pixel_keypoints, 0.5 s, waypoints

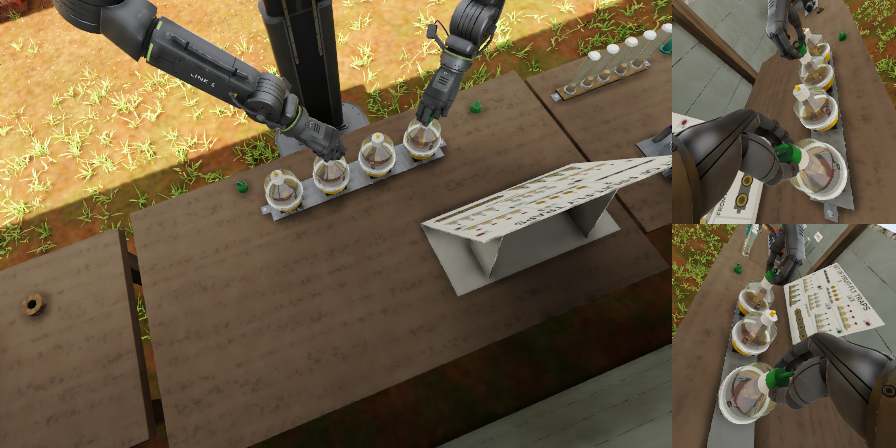R -19 -160 812, 7 38 92, 98 14 -13, 19, tips 12 22 104, 20 55 106, 5 54 105, -8 33 51, -18 33 46. L 213 -252 829, 8 37 93, 56 -78 26, 19, tips 12 -23 104, 21 -55 105, 5 -54 105, -8 -34 50, -17 -34 45. Base. Camera 841, -8 -38 -92

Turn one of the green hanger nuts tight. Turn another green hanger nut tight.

R485341499488387502493399497t503520494i498488497m500492497r500501497l500501498 L600277500596335492585337506t502482493i498511497m500508497r500499497l500499498 B500500500
